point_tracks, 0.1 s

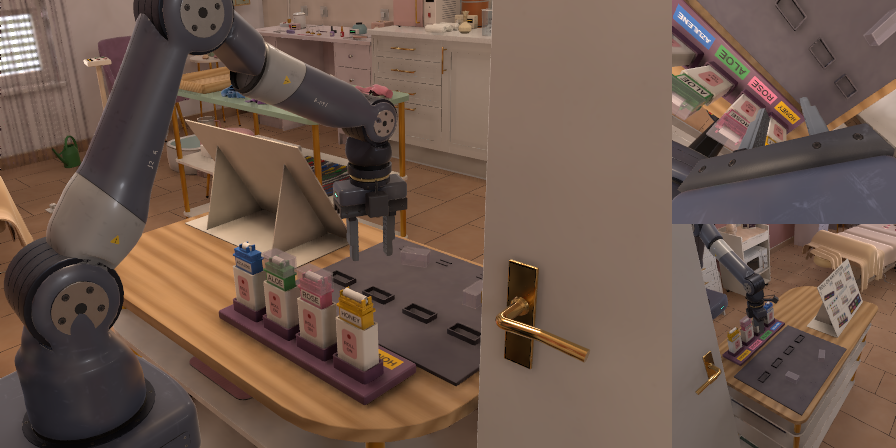R 58 43 1137, 4 91 41, 96 -14 23, 47. Base. Camera 647, -5 -92 -38
0: (368.8, 180.9, 1.088)
1: (350.8, 251.8, 1.129)
2: (389.3, 245.7, 1.144)
base: (0.000, 0.000, 0.000)

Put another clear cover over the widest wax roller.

0: (386.7, 186.2, 1.107)
1: (368.1, 254.1, 1.155)
2: (407.2, 250.5, 1.160)
